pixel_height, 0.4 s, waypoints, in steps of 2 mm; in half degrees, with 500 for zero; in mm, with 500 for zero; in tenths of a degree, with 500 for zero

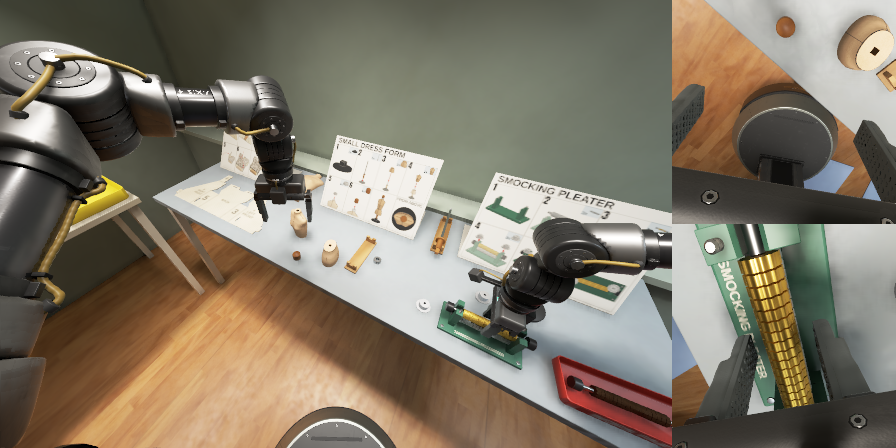R 386 577 236, 0 100 0, 50 0 86, 42. L -133 408 454, 0 100 0, 100 0 -2, 110. Base. Camera 1397, 0 69 72, 100 0 0

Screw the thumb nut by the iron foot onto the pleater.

R498310437500501500500 L286216495 B500500500
